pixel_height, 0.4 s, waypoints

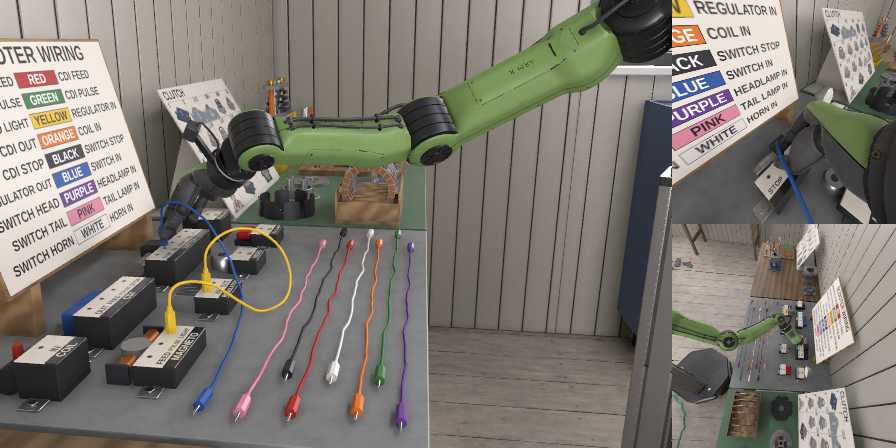R -267 282 944, -55 81 -18, -32 -1 95, 1, tips 15 34 125, 16 57 126, 6 44 73, -10 40 65. Base. Camera 358, 0 28 96, 100 0 0

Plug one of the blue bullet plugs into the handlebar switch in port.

R165229074500500500499t505535483i507466481m500500495r500500495 B500500500
